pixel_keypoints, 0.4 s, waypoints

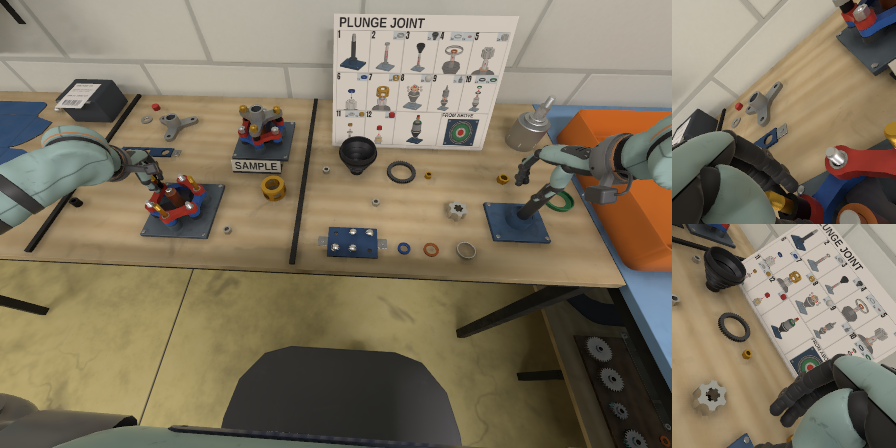R 347 -64 479, 1 52 86, -28 -82 50, 25, tips 13 21 105, 18 58 106, 4 58 105. L -410 -95 612, 1 52 86, 29 82 -50, 24, tips 12 -21 105, 17 -57 106, 4 -58 106. Base. Camera 542, -1 -52 -86

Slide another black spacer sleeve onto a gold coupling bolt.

R743365500700461497682429503t500500500i500500500m500500500 L280373491317447490319422495t500502500i500497500m500498500 B500500500
